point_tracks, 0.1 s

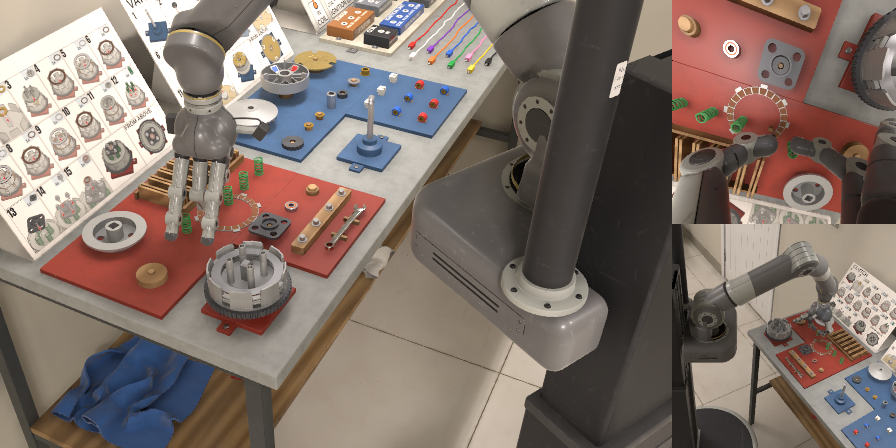R -208 -47 1331, -1 79 61, -20 60 -77, 14, tips 0 -20 158, 30 122 159, 0 18 160, -30 121 160. Base. Camera 862, 1 -79 -61
0: (206.2, 134.8, 1.257)
1: (216.1, 189.7, 1.344)
2: (209.7, 201.2, 1.318)
3: (0.000, -0.020, 0.158)
4: (0.030, 0.122, 0.159)
5: (0.000, 0.018, 0.160)
6: (-0.030, 0.121, 0.160)
base: (0.000, 0.000, 0.000)

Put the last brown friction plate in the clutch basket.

0: (210.0, 146.3, 1.268)
1: (219.4, 200.0, 1.355)
2: (213.3, 211.5, 1.329)
3: (0.000, -0.019, 0.158)
4: (0.030, 0.126, 0.157)
6: (-0.030, 0.125, 0.157)
